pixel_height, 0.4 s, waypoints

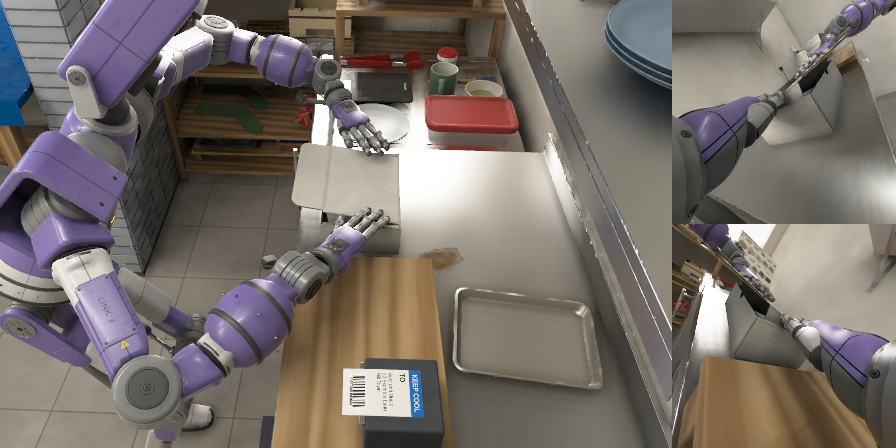R 33 858 824, 27 88 39, 51 -48 72, 30, tips 56 103 75, 26 144 96, 4 153 103, -17 145 97. L 53 858 1157, 22 88 -43, -42 48 77, 28, tips 52 -105 74, 28 -143 98, 5 -153 103, -18 -145 97. Base. Camera 885, 0 68 73, 100 0 0

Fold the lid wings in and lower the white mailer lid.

R356240093499500501499t502500499i500499501m500500499 L362131091502500501498t502501499i498501502m500500499r500500500 B500500500
